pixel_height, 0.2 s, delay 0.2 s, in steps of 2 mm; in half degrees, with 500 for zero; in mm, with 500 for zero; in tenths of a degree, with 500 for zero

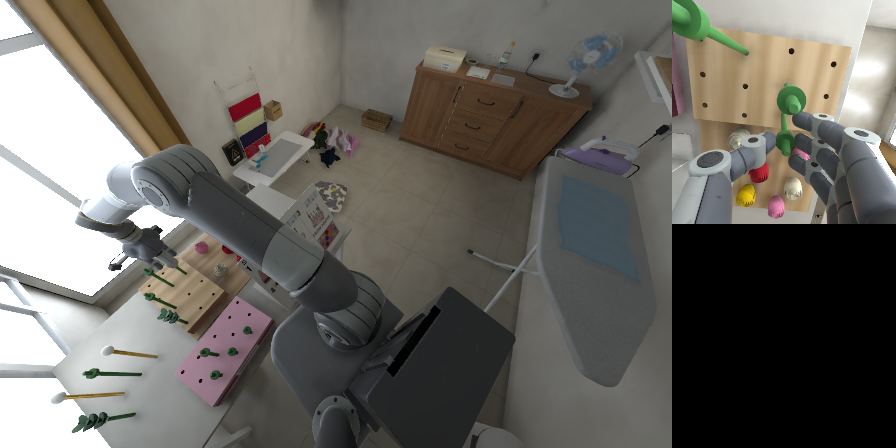R -608 745 351, 0 100 0, -89 0 46, 20, tips 0 -21 175, 30 18 177, 0 22 178, -30 17 177. Base. Camera 1696, 0 82 57, 100 0 0

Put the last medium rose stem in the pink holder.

R155252513500500500485t500502499i500501500m500495499r500501500 B500500500
